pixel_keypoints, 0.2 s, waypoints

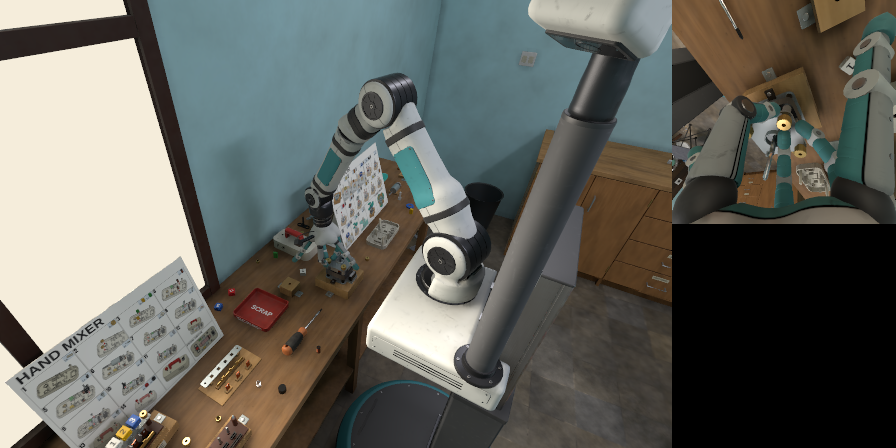R -27 122 1232, 10 84 53, 32 -53 78, 28, tips 0 -21 147, 108 -35 134, 14 18 146, -13 18 147, -112 -36 130. Base. Camera 958, 2 -80 -60

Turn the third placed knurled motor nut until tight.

R487508500490556503493546497t500500500i504499497m500500501r500499500l499500500 B500500500
